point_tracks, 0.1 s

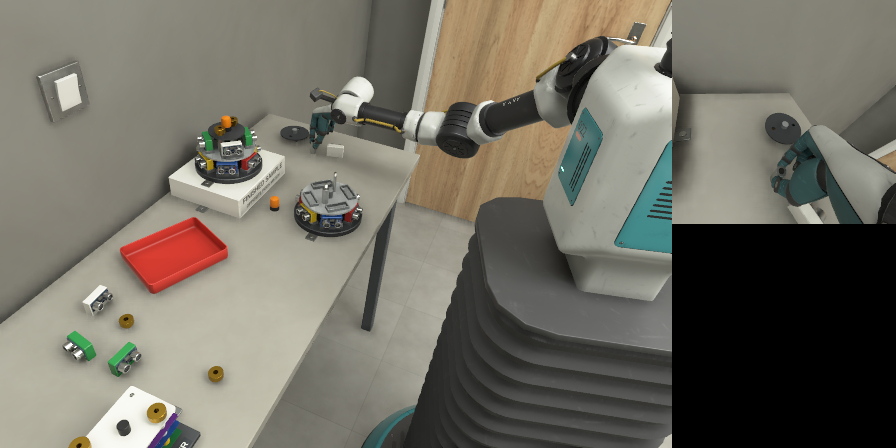R -63 -238 1408, -32 80 51, -38 -60 70, 3, tips 15 33 124, 16 58 126, 7 43 73, -10 41 65, -21 39 58. Base. Camera 737, 7 -78 -63
0: (326.2, 102.5, 1.347)
1: (314.6, 142.7, 1.400)
2: (311.8, 138.9, 1.416)
3: (0.015, 0.033, 0.124)
4: (0.016, 0.058, 0.126)
5: (0.007, 0.043, 0.073)
6: (-0.010, 0.041, 0.065)
7: (-0.021, 0.039, 0.058)
base: (0.000, 0.000, 0.000)

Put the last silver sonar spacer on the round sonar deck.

0: (326.4, 100.9, 1.344)
1: (314.4, 141.0, 1.397)
2: (312.0, 137.7, 1.411)
3: (0.016, 0.044, 0.121)
4: (0.018, 0.047, 0.122)
5: (0.007, 0.043, 0.070)
6: (-0.010, 0.040, 0.062)
7: (-0.021, 0.040, 0.056)
